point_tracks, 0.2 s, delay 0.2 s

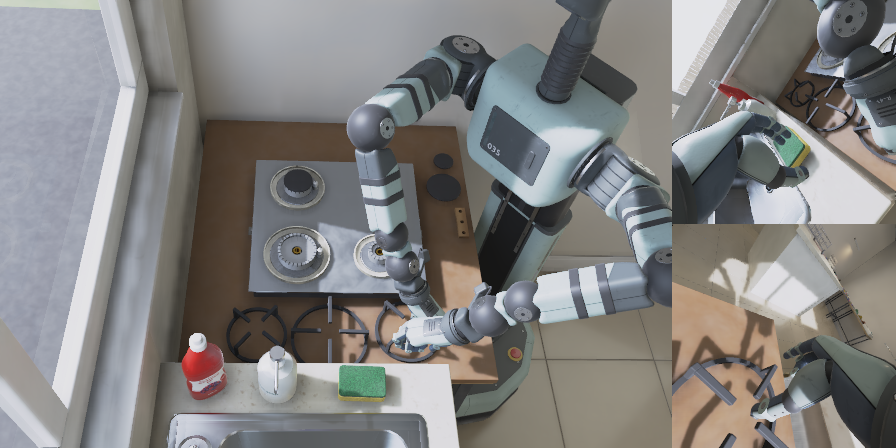R 208 234 1512, -5 58 81, 73 57 -37, 51, tips 13 -4 104, 13 82 106, 5 37 62, -9 34 55. L 159 234 1317, -6 58 81, 99 16 -4, 43, tips 13 -11 104, 20 -67 105, 5 -67 105, -8 -34 56. Base. Camera 1429, 6 -58 -81
0: (437.5, 302.2, 1.414)
1: (416.0, 318.5, 1.525)
2: (440.9, 338.5, 1.499)
3: (0.013, -0.004, 0.104)
4: (0.013, 0.082, 0.106)
5: (0.005, 0.037, 0.062)
6: (-0.009, 0.034, 0.055)
10: (427.9, 314.6, 1.220)
11: (433.4, 346.2, 1.316)
12: (401.2, 340.9, 1.318)
13: (0.013, -0.011, 0.104)
14: (0.020, -0.067, 0.105)
15: (0.005, -0.067, 0.105)
16: (-0.008, -0.034, 0.056)
base: (0.000, 0.000, 0.000)

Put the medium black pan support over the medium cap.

0: (437.0, 307.8, 1.423)
1: (415.4, 323.1, 1.534)
2: (439.8, 343.4, 1.509)
3: (0.013, -0.003, 0.104)
4: (0.013, 0.082, 0.105)
10: (428.0, 314.7, 1.219)
11: (433.6, 346.3, 1.316)
12: (401.2, 340.9, 1.318)
14: (0.020, -0.068, 0.105)
16: (-0.009, -0.033, 0.056)
